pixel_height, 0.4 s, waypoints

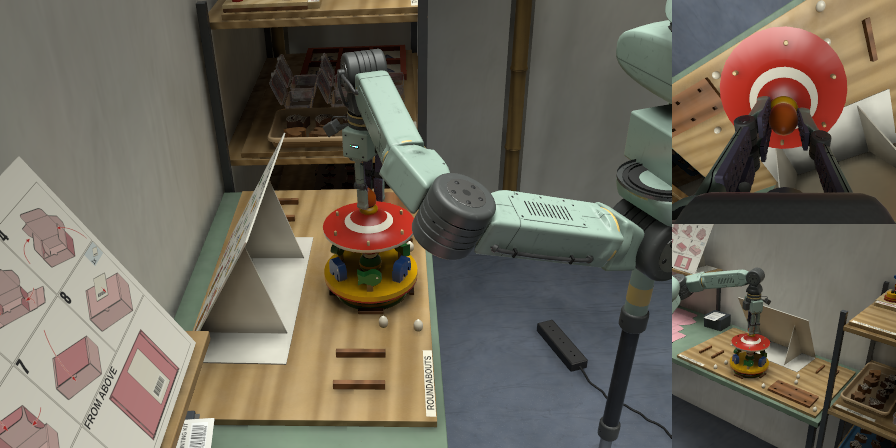R 22 681 1201, 0 100 0, -52 0 -85, 28. Base. Camera 916, -3 53 85, 100 6 0

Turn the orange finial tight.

R367194235499606500495
